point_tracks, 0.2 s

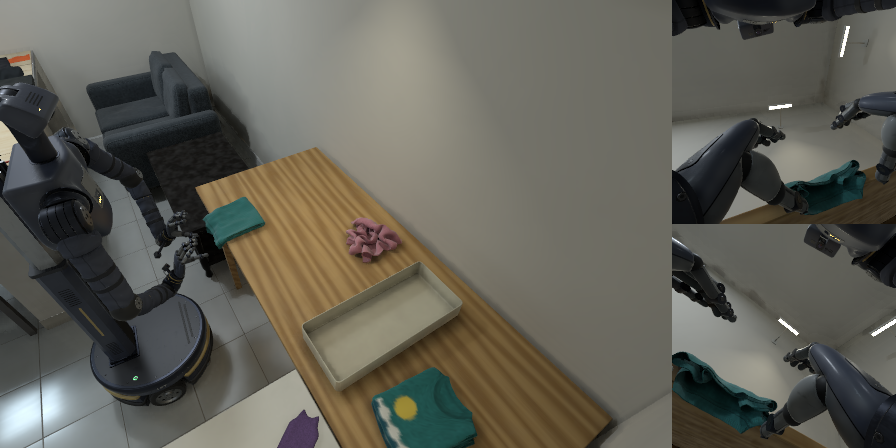R -557 97 1481, 83 -51 25, -16 -63 -76, 96, tips 14 -9 124, 21 102 125, 4 102 125, -13 103 121, -28 100 105. L -630 14 1562, 98 -2 -21, 17 63 75, 93, tips 15 8 124, 21 -98 127, 4 -102 125, -13 -103 122, -28 -102 104. Base. Camera 1896, 0 -72 -69
0: (170.8, 262.4, 1.451)
1: (204.5, 254.7, 1.525)
2: (191.8, 238.2, 1.437)
3: (0.014, -0.009, 0.124)
4: (0.021, 0.102, 0.125)
5: (0.004, 0.102, 0.125)
6: (-0.013, 0.103, 0.121)
7: (-0.028, 0.100, 0.105)
10: (163.9, 226.7, 1.587)
11: (194.5, 234.4, 1.605)
12: (181.9, 217.8, 1.519)
13: (0.015, 0.008, 0.124)
14: (0.021, -0.098, 0.127)
15: (0.004, -0.102, 0.125)
16: (-0.013, -0.103, 0.122)
17: (-0.028, -0.102, 0.104)
base: (0.000, 0.000, 0.000)

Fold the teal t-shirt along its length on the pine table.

0: (172.7, 265.7, 1.467)
1: (206.1, 256.7, 1.535)
2: (192.0, 241.3, 1.446)
3: (0.015, -0.009, 0.124)
4: (0.021, 0.102, 0.126)
5: (0.004, 0.103, 0.125)
6: (-0.013, 0.103, 0.122)
7: (-0.028, 0.102, 0.104)
10: (165.4, 229.7, 1.601)
11: (195.9, 236.3, 1.615)
12: (182.0, 220.7, 1.528)
14: (0.021, -0.102, 0.125)
15: (0.004, -0.103, 0.125)
16: (-0.012, -0.103, 0.122)
